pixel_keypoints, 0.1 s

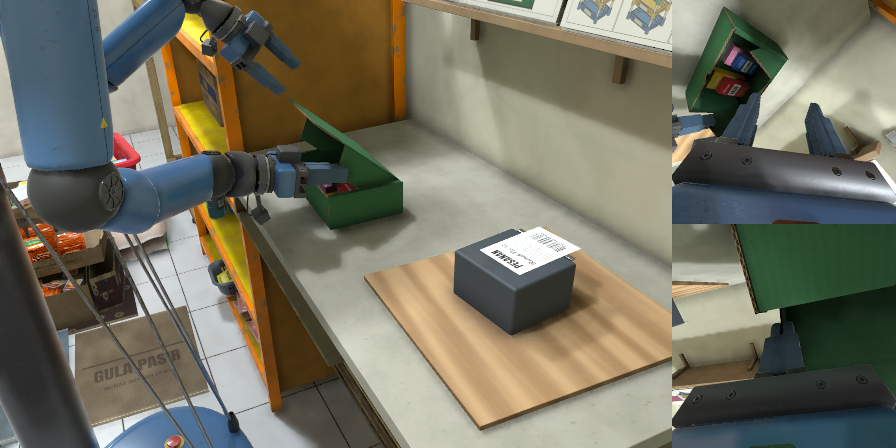R 6 -89 1046, 94 -4 35, -32 -46 83, 2. L -99 -288 1155, 70 55 46, 42 -83 35, 56. Base. Camera 1401, -6 -87 -48

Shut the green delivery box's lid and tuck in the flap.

R436424500504426502501421498 L415206478470256478445299489
